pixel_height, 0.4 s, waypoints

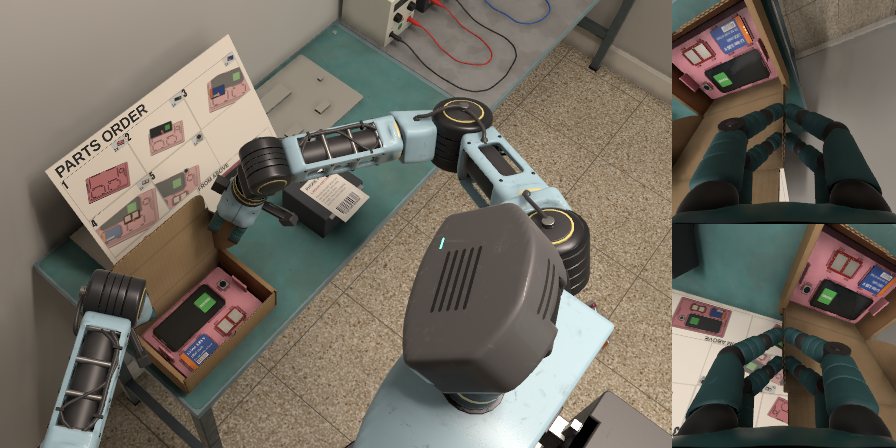R -119 1071 634, -32 94 11, -32 1 -95, 0, tips 19 -7 130, 19 6 130, -19 6 131, -19 -6 131. L -267 1071 458, -17 94 30, -88 0 -48, 0, tips 18 6 130, 19 -6 131, -19 -7 130, -19 6 130. Base. Camera 1247, 5 86 51, 100 -6 0

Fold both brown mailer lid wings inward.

R227234169506549513500t500518490i500474483m500469480r500530480 L137316170512451509500t500481489i500530479m500528482r500473482 B500500500
